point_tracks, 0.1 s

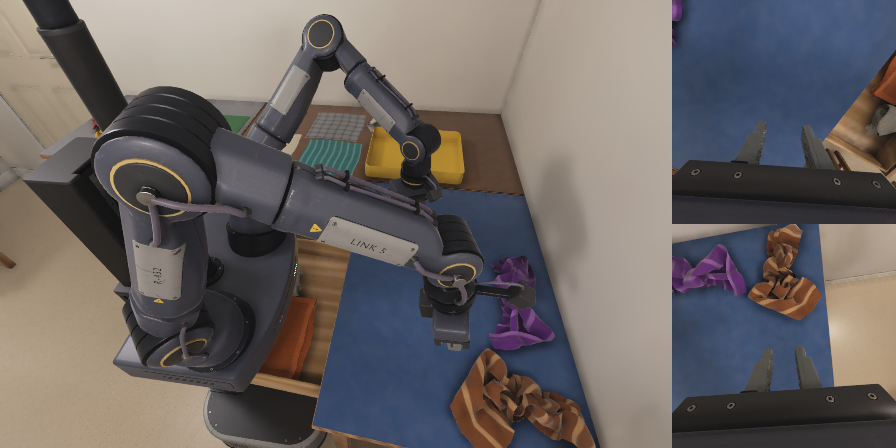R 199 185 534, 29 68 67, -25 73 -64, 27. L 194 -20 850, 5 70 72, -97 20 -13, 43. Base. Camera 1589, -5 -69 -72
0: (449.9, 294.8, 0.454)
1: (453.4, 319.8, 0.549)
2: (453.2, 346.3, 0.520)
10: (413.2, 180.1, 0.764)
11: (396.3, 217.9, 0.846)
12: (418.4, 213.3, 0.854)
base: (0.000, 0.000, 0.000)

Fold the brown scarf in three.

0: (463.2, 319.0, 0.461)
1: (459.2, 337.3, 0.562)
2: (459.4, 369.0, 0.526)
10: (413.2, 180.1, 0.764)
11: (396.2, 217.9, 0.846)
12: (418.3, 213.3, 0.854)
